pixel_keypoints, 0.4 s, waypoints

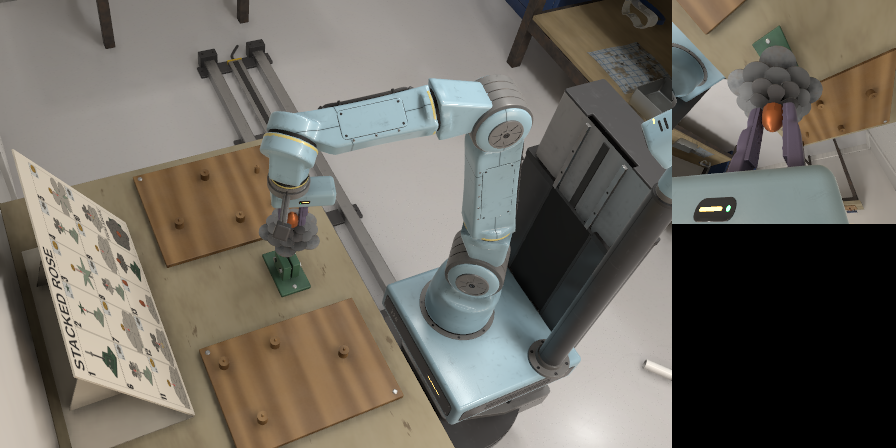R -86 -9 1273, -10 61 79, -98 6 -17, 22. Camera 1166, 11 -60 -79

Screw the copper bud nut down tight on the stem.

R454416505457492498444477512
